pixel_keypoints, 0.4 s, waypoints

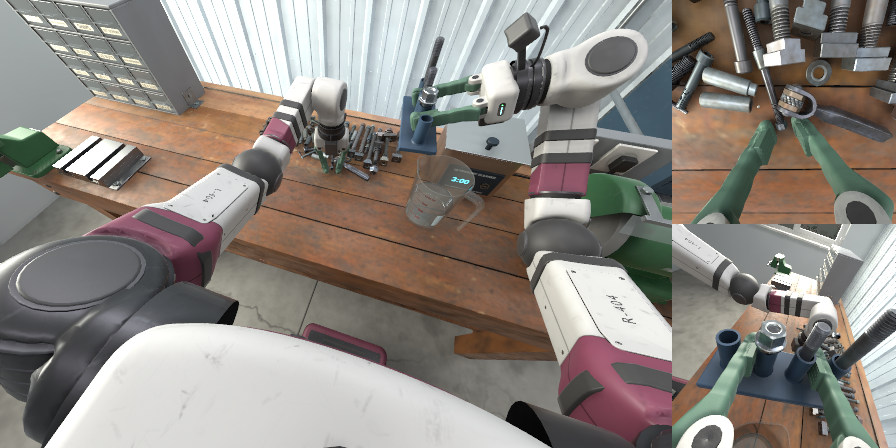R 143 -194 374, -91 2 41, 21 -84 50, 53. L -11 -170 670, 0 52 85, 100 3 -2, 20. Camera 505, 0 -51 -86

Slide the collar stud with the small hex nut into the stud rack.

R672296493584342501585309488 L495363501500415501491415501
